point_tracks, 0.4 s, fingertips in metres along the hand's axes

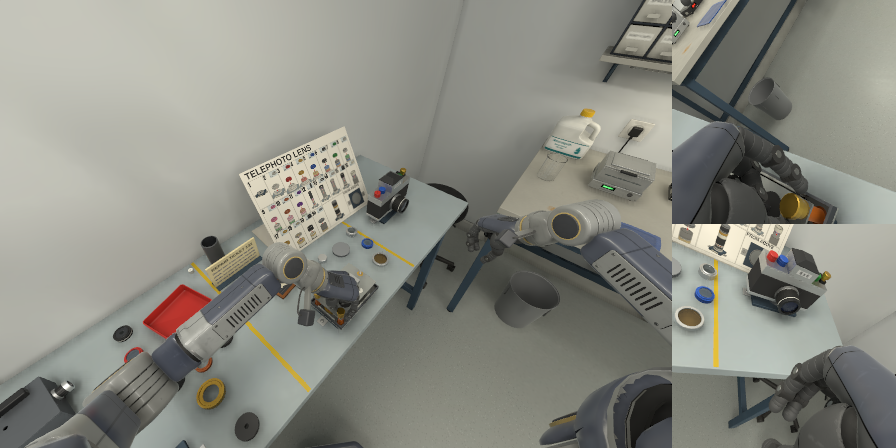R 345 68 651, 0 70 71, -28 -68 68, 21, tips 14 29 124, 23 64 125, 7 65 125, -10 40 66, -21 39 60. L 15 215 671, 0 71 71, -98 13 -13, 4, tips 0 -32 125, 29 -56 126, 7 -45 71, -9 -41 63, -22 -40 57. Base. Camera 701, 0 -71 -71
0: (500.2, 215.3, 0.565)
1: (484.0, 258.0, 0.637)
2: (473.1, 245.1, 0.664)
3 thumb: (0.014, 0.029, 0.124)
4 index: (0.023, 0.064, 0.125)
5 middle: (0.007, 0.065, 0.125)
6 ring: (-0.010, 0.040, 0.066)
7 little: (-0.021, 0.039, 0.060)
10: (342.1, 283.2, 0.586)
11: (336.3, 310.6, 0.670)
12: (345.8, 308.9, 0.673)
13 thumb: (0.000, -0.032, 0.125)
14 index: (0.029, -0.056, 0.126)
15 middle: (0.007, -0.045, 0.071)
16 ring: (-0.009, -0.041, 0.063)
17 little: (-0.022, -0.040, 0.057)
base: (0.000, 0.000, 0.000)

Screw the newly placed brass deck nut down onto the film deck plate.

0: (500.2, 215.3, 0.565)
1: (484.0, 258.0, 0.636)
2: (473.1, 245.1, 0.664)
3 thumb: (0.015, 0.029, 0.124)
4 index: (0.023, 0.065, 0.126)
6 ring: (-0.010, 0.040, 0.065)
7 little: (-0.021, 0.040, 0.059)
10: (342.0, 283.2, 0.586)
11: (334.2, 311.0, 0.669)
12: (347.7, 308.6, 0.673)
13 thumb: (0.016, -0.025, 0.125)
14 index: (0.016, -0.062, 0.126)
